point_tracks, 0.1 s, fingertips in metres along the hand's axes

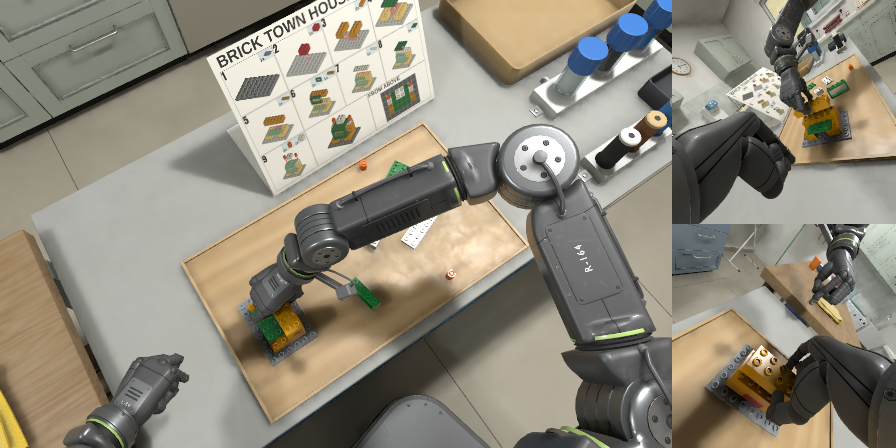R -95 141 810, 0 37 93, -84 51 -21, 17, tips 14 18 91, 14 58 92, 5 37 53, -8 35 47, -18 35 43. L -230 229 722, 19 13 97, -38 93 -5, 0, tips 17 -36 68, 15 -37 103, 5 -37 62, -8 -34 55, -19 -32 50. Base. Camera 1733, 1 -38 -93
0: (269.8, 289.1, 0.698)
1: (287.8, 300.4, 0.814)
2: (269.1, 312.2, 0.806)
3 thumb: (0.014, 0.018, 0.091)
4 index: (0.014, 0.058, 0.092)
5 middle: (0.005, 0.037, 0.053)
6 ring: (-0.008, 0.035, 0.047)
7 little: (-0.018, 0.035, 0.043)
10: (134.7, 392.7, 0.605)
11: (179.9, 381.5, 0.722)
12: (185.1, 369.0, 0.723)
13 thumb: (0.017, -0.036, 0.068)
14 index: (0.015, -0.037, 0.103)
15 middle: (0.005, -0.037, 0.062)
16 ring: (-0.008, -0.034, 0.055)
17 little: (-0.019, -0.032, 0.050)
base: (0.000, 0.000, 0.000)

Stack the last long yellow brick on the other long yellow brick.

0: (270.3, 291.1, 0.705)
1: (283.7, 304.9, 0.818)
2: (273.0, 311.7, 0.814)
3 thumb: (0.014, 0.024, 0.089)
4 index: (0.015, 0.049, 0.088)
5 middle: (0.005, 0.038, 0.053)
6 ring: (-0.009, 0.035, 0.047)
10: (135.1, 392.3, 0.605)
11: (180.1, 381.3, 0.722)
12: (185.3, 368.8, 0.723)
13 thumb: (0.017, -0.037, 0.068)
14 index: (0.015, -0.038, 0.103)
